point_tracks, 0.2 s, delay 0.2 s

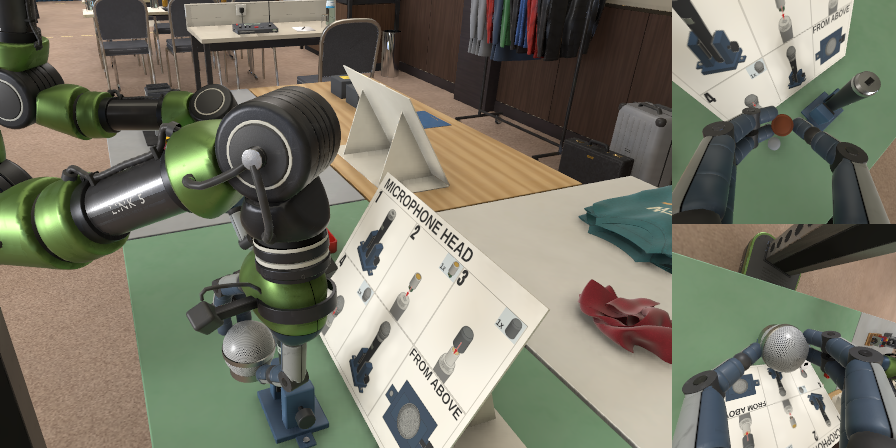R -85 119 551, -37 56 74, -55 -78 31, 43, tips 0 -32 144, 12 28 146, -12 29 146. L -88 38 859, 57 81 15, -39 42 -82, 16, tips 0 17 145, 12 -15 146, -12 -17 147. Base. Camera 632, 1 -89 -46
0: (286.6, 286.5, 0.462)
1: (265.5, 370.8, 0.542)
2: (233.8, 316.9, 0.561)
3: (0.000, -0.032, 0.144)
4: (0.012, 0.028, 0.146)
5: (-0.012, 0.029, 0.146)
10: (231.8, 183.7, 0.841)
11: (272.4, 252.8, 0.844)
12: (283.3, 242.3, 0.873)
13: (0.000, 0.017, 0.145)
14: (0.012, -0.015, 0.146)
15: (-0.012, -0.017, 0.147)
base: (0.000, 0.000, 0.000)

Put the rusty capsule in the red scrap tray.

0: (287.3, 286.6, 0.462)
1: (262.3, 364.5, 0.544)
2: (237.9, 323.1, 0.559)
3: (0.000, -0.004, 0.135)
4: (0.012, 0.008, 0.139)
5: (-0.012, 0.008, 0.140)
10: (242.3, 179.5, 0.936)
11: (286.8, 234.1, 0.962)
12: (289.3, 228.4, 0.980)
13: (0.000, 0.009, 0.142)
14: (0.012, -0.010, 0.145)
15: (-0.012, -0.010, 0.145)
